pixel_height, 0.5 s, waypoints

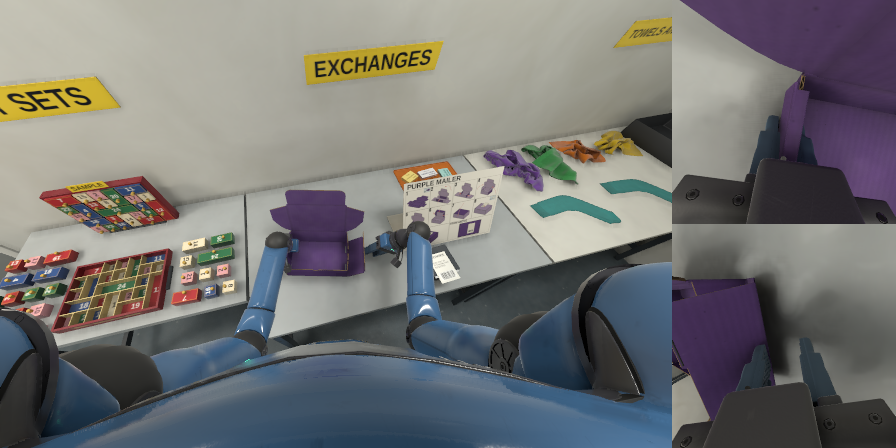R 141 812 404, -58 81 9, 81 58 3, 33. L -191 850 444, 0 92 40, 100 0 -1, 13. Base. Camera 873, 0 83 55, 100 0 0

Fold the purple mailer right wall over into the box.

R358241093511500501527 L291249003501500499490 B500500500
